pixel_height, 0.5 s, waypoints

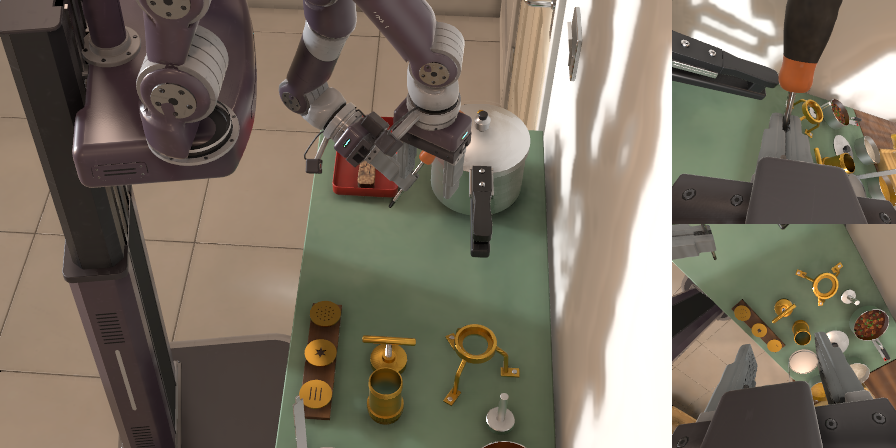R 104 1148 1064, 0 100 1, 83 1 -55, 60. L 86 1330 1228, 74 39 -54, -34 -48 -81, 5. Base. Camera 1534, -2 76 65, 100 2 0

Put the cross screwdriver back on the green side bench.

R425218375499500500500 L376205145478460580495 B500500500
